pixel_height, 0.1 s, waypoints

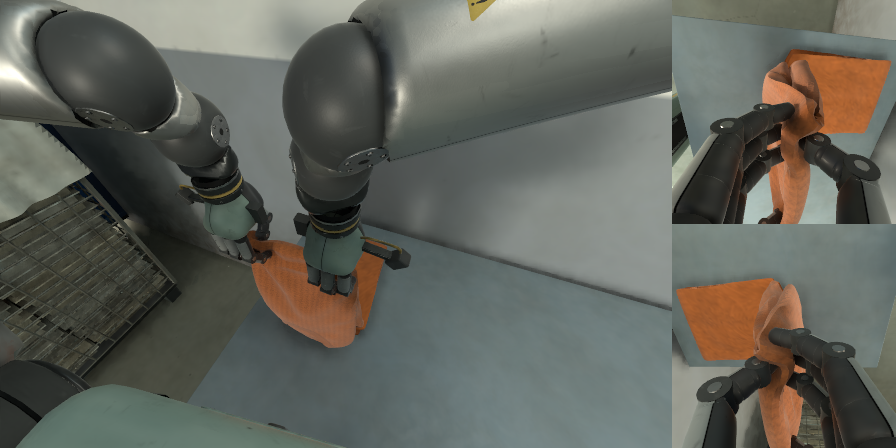R 4 342 217, 3 99 10, -38 10 -92, 3, tips 0 -11 144, 23 -4 143, 0 10 147, -23 0 146. L -147 341 276, 5 99 10, 37 -11 92, 5, tips 0 17 144, 23 0 145, 0 -6 147, -23 0 144. Base. Head 12 45. Camera 693, 0 71 71, 100 0 0

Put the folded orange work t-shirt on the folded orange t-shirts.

R339273339500498500497t500526484i500493496m500481491r500486492 L261247340501500500495t500474486i500510494m500518491r500511494 B500500500 E498499
